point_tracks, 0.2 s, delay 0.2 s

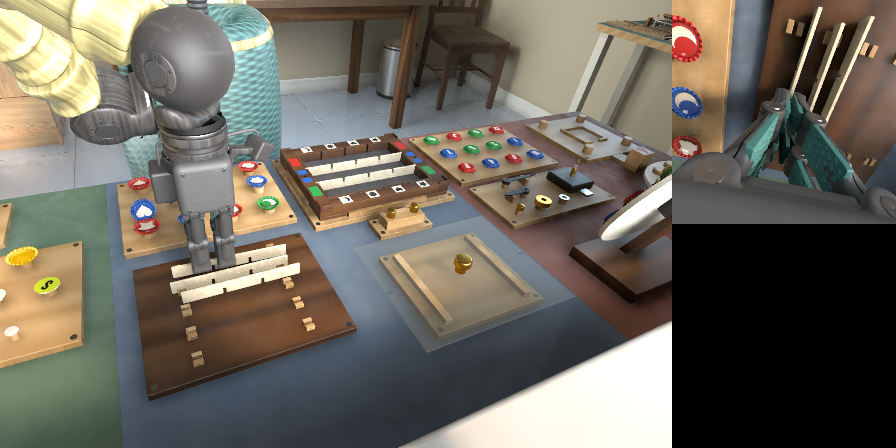R -151 37 520, -7 79 61, 38 59 -72, 2. Camera 381, 7 -79 -61
0: (199.1, 167.7, 0.447)
1: (209.9, 247.4, 0.528)
2: (213.0, 259.0, 0.512)

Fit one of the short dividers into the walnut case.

0: (207.3, 133.6, 0.436)
1: (217.8, 220.8, 0.516)
2: (220.0, 230.9, 0.502)
